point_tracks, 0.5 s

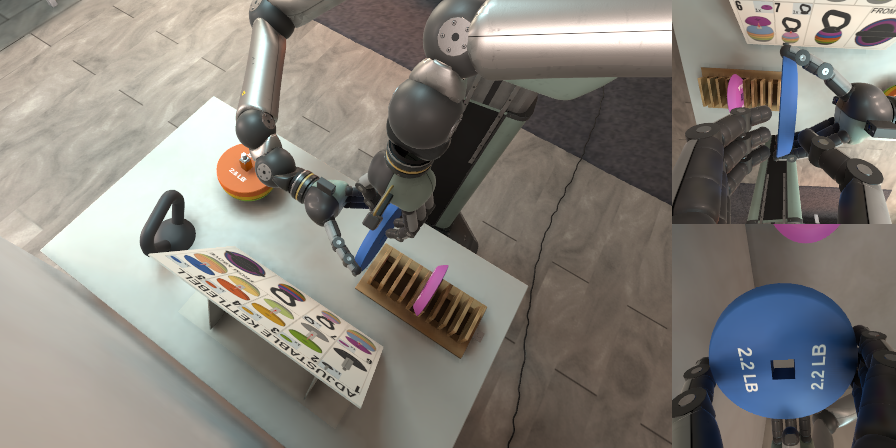R 75 19 704, 81 54 -21, 58 -72 39, 126, tips 0 -78 144, 23 72 147, 0 76 146, -23 72 147. L 83 -17 629, -5 44 90, -81 -54 22, 27, tips 0 23 144, 23 -21 146, 0 -21 146, -23 -21 146. Base. Camera 899, 6 -44 -90
0: (322.5, 197.9, 0.729)
1: (354.0, 264.7, 0.675)
2: (398.2, 204.8, 0.732)
3: (0.000, -0.078, 0.144)
4: (0.023, 0.072, 0.147)
5: (0.000, 0.076, 0.146)
6: (-0.023, 0.072, 0.147)
10: (402.3, 170.5, 0.522)
11: (374.8, 204.8, 0.635)
12: (399.6, 220.5, 0.624)
13: (0.000, 0.023, 0.144)
14: (0.023, -0.021, 0.146)
15: (0.000, -0.021, 0.146)
16: (-0.023, -0.021, 0.146)
base: (0.000, 0.000, 0.000)

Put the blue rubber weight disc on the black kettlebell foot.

0: (293.2, 168.2, 0.738)
1: (318.3, 238.4, 0.724)
2: (361.7, 186.0, 0.777)
3: (0.000, -0.036, 0.152)
4: (0.023, 0.047, 0.152)
5: (0.000, 0.053, 0.152)
6: (-0.023, 0.048, 0.152)
10: (419.9, 179.3, 0.528)
11: (389.7, 211.7, 0.641)
12: (414.3, 227.3, 0.631)
13: (0.000, 0.023, 0.145)
